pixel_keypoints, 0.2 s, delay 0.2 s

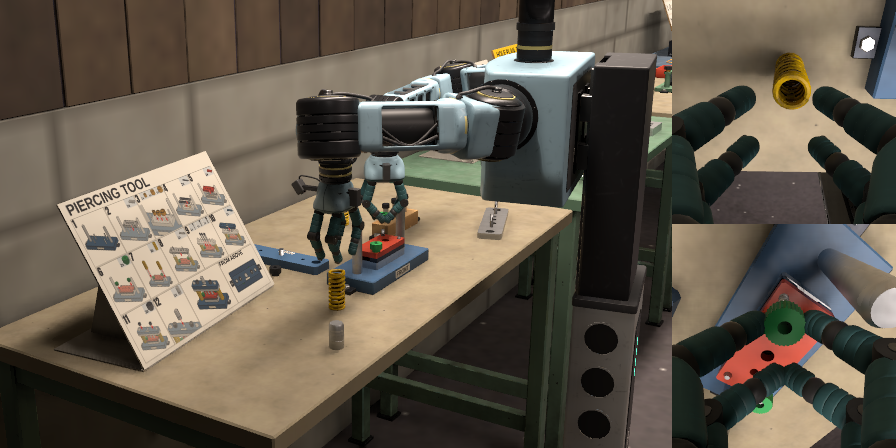R 100 -16 1886, 1 95 30, 100 -3 5, 18, tips 19 -17 130, 19 18 130, -19 5 126, -19 -6 126. L 1 49 1662, 2 95 30, 52 -26 81, 33, tips 19 25 131, 19 -25 131, -19 -25 131, -19 25 131. Base. Camera 665, -1 -95 -30

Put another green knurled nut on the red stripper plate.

R546409502541492502552492502t500517493i500473487m500488493r500512493 L499444500508531501491545499t500500500i500500500m500500500r500500500 B500500500
